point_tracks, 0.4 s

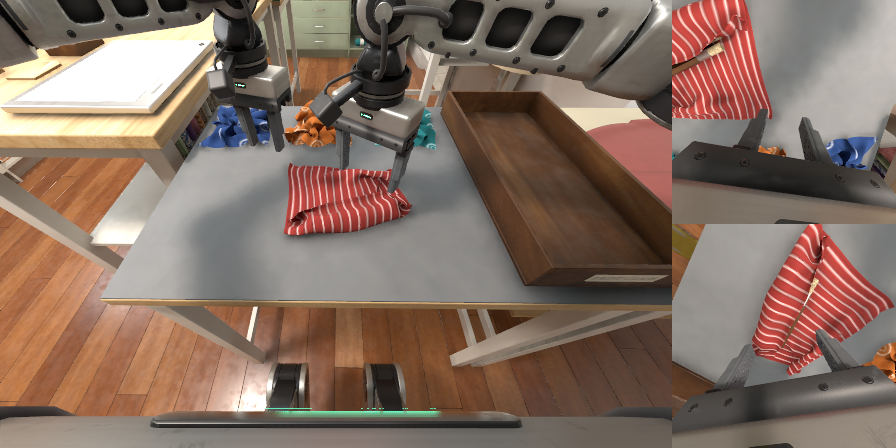R 52 -85 395, 0 61 79, -81 -47 36, 85. L -131 -155 447, 0 61 79, -95 -25 20, 45. Base. Head 0 53. Camera 351, 0 -61 -80
0: (376.5, 96.2, 0.300)
1: (395.4, 184.2, 0.376)
2: (340.5, 159.3, 0.414)
10: (245.5, 67.4, 0.352)
11: (249.6, 136.6, 0.454)
12: (280.4, 143.0, 0.441)
base: (0.000, 0.000, 0.000)
head: (0.001, 0.920)

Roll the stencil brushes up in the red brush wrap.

0: (362.8, 114.4, 0.298)
1: (380.9, 207.5, 0.364)
2: (334.0, 165.8, 0.423)
10: (241.2, 67.5, 0.374)
11: (247.2, 131.9, 0.478)
12: (273.6, 140.9, 0.460)
